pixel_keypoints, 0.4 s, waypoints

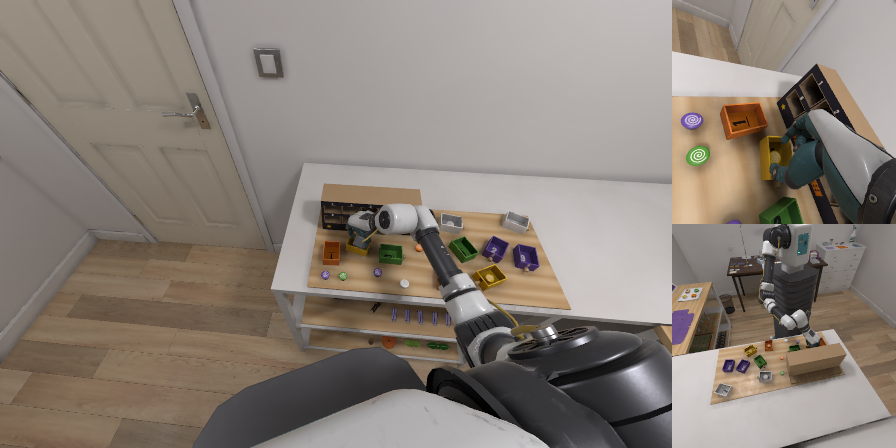R 68 52 826, 0 62 79, -62 -61 48, 22, tips 16 21 124, 15 72 125, 6 44 69, -10 41 62, -22 40 56. Base. Camera 745, 0 -62 -78

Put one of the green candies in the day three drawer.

R510523431513561444504553435t500500500i500501500m500499504r500500503l501500502 B500500500
